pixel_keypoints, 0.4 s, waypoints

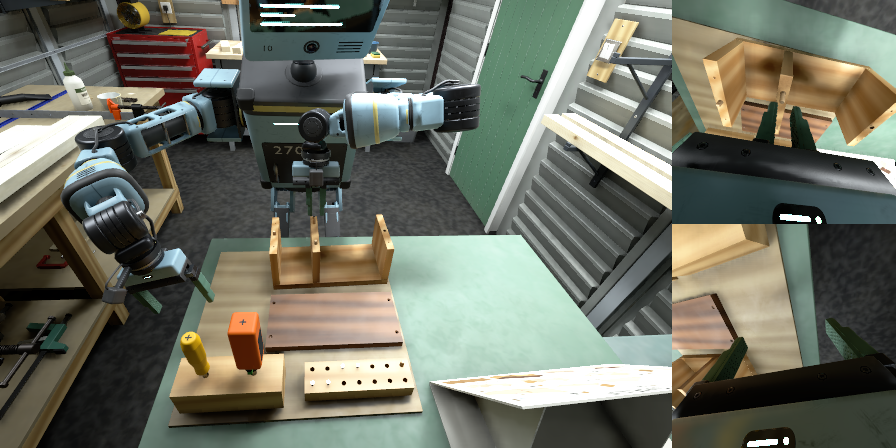R -321 161 663, 22 75 62, -97 22 8, 110. L -51 -35 808, -3 91 42, 100 0 8, 19. Base. Camera 1461, 4 -78 -63

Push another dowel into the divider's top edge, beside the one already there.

R313557500 L483417471491479504475479504 B500500500
